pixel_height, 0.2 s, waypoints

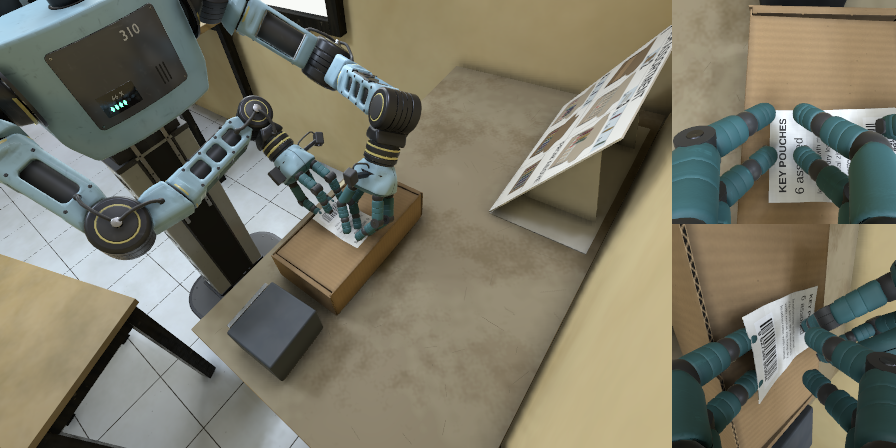R -101 550 491, 57 64 -52, 47 -77 -43, 33, tips 18 -27 131, 19 22 131, -19 22 131, -19 -25 131. L -43 557 429, -37 82 -44, -77 0 64, 12, tips 19 14 131, 19 -14 131, -19 -13 130, -19 15 131. Base. Camera 659, -12 78 62, 99 16 0

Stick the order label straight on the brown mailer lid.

R327201114500500500508t500493500i500502500m500501500r500490498 L359229095500500500501t500500500i500499500m500499502r500498500 B500500500
